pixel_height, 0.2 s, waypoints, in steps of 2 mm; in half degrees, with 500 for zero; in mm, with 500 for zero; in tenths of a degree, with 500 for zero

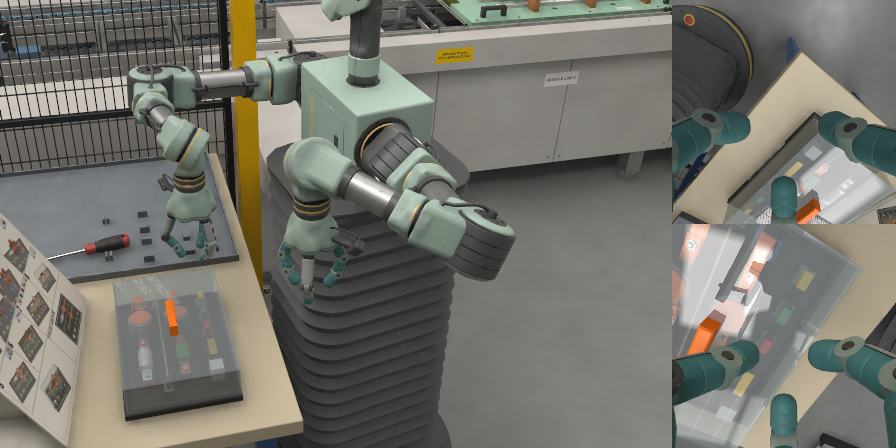R -258 974 1356, 0 100 0, 97 0 26, 35, tips 0 -26 146, 22 13 146, -22 13 146. L -21 870 1118, 0 100 1, -9 1 -100, 48, tips 0 32 146, 28 -16 146, -28 -16 147. Base. Camera 2027, 1 56 83, 100 -3 0

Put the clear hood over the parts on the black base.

done
